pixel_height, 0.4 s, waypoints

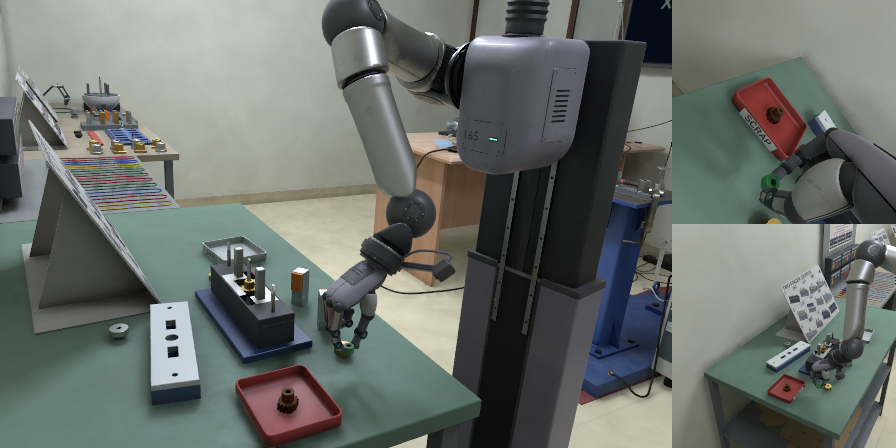R 38 390 668, 0 100 0, -87 0 -50, 3, tips 13 28 104, 13 52 105, 5 37 56, -8 34 51. Base. Camera 436, 2 31 95, 100 -5 0

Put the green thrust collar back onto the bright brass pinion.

R305276119500500500497t501510496i502489496m500500498r500501497 B500500500
